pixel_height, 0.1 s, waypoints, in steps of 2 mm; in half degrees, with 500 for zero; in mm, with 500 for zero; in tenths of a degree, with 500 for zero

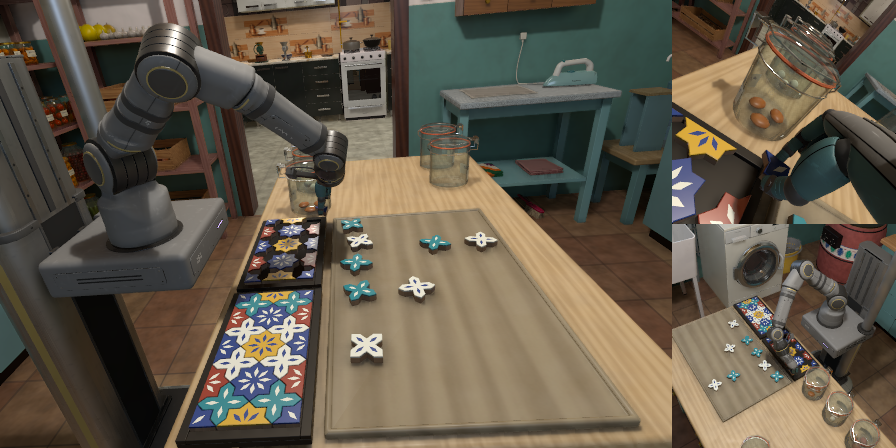R -66 388 880, -20 98 9, 11 -7 99, 10, tips 13 24 104, 13 54 105, 6 38 52. Base. Camera 1223, -4 44 90, 100 8 0

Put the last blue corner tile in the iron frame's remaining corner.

R313209414500491500490t501511497i501490497m500500500 B500501500
